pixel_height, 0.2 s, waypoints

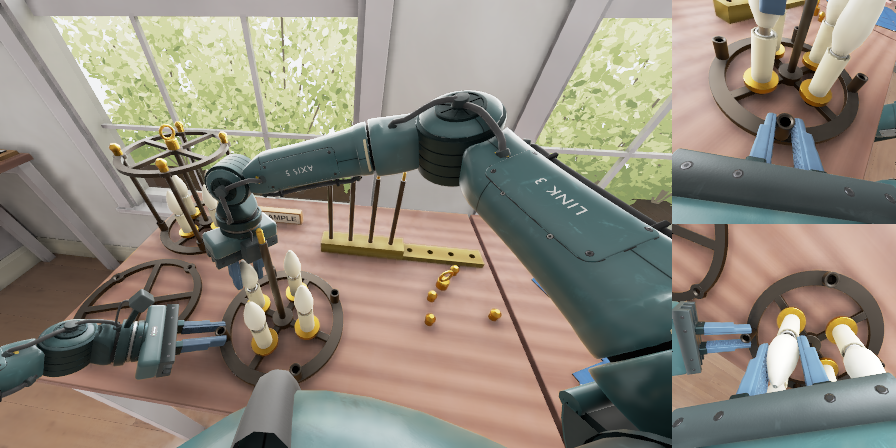R -172 396 298, -10 99 -10, 71 14 68, 32. L -233 485 228, 80 50 33, 38 0 -93, 20. Base. Camera 518, 0 66 75, 100 0 0

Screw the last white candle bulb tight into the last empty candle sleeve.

R248276121499504500494 L217333033500500500495 B500500500
